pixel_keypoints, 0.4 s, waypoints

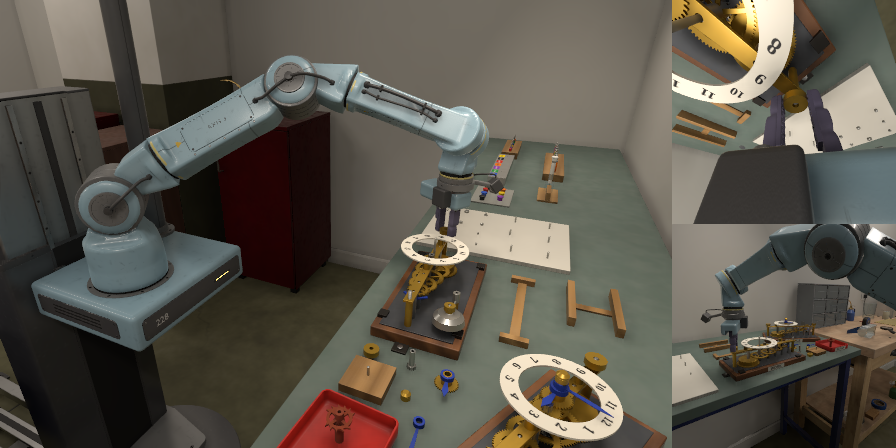R 230 12 871, 0 91 41, -50 -35 79, 23. Base. Camera 461, 0 -91 -41

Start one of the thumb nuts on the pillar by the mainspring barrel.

R617421499613510508609504489 B500500500
